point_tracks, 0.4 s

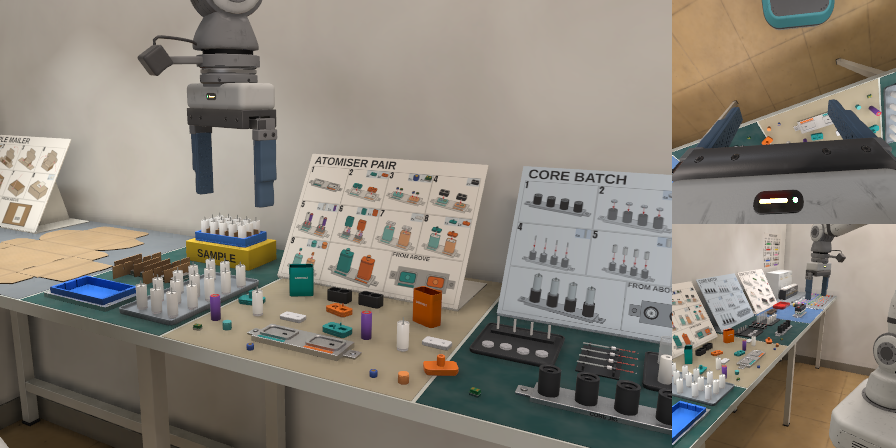R -121 -40 703, 0 98 21, -70 -16 70, 110. Base. Camera 1208, 0 -98 -21
0: (228.2, 83.3, 0.677)
1: (266.0, 195.4, 0.657)
2: (201.5, 182.5, 0.748)
base: (0.000, 0.000, 0.000)

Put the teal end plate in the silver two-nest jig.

0: (227.9, 83.3, 0.677)
1: (265.8, 195.5, 0.657)
2: (201.3, 182.6, 0.748)
base: (0.011, 0.000, 0.000)
